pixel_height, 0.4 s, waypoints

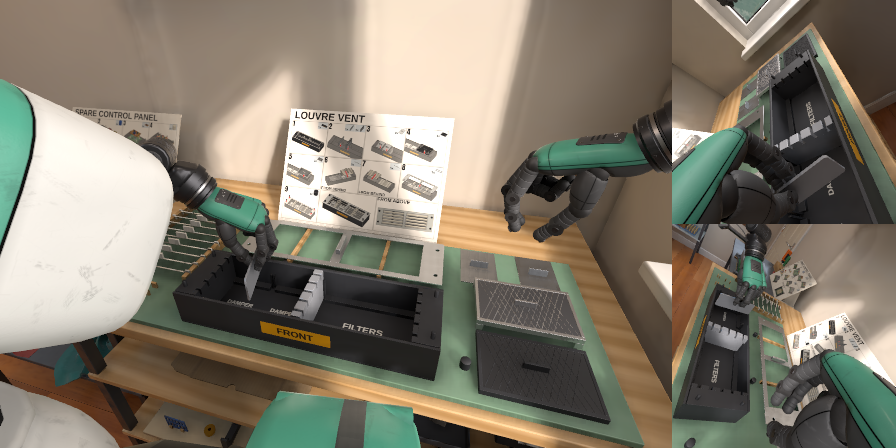R 238 236 373, -14 98 13, -74 -19 64, 14, tips 15 33 124, 24 61 125, 6 61 125, -10 41 66, -21 39 60. L -145 371 484, 7 99 9, -100 6 4, 0, tips 15 -40 124, 24 -54 125, 6 -54 125, -11 -43 56, -22 -42 51. Base. Camera 499, -1 52 85, 100 1 0

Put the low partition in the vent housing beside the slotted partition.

R529224264500500500501t500500500i500500500m500500500r500500500l500500500 L254266114501500500500t501490496i499506499m500505498r500500500l501501501 B500500500
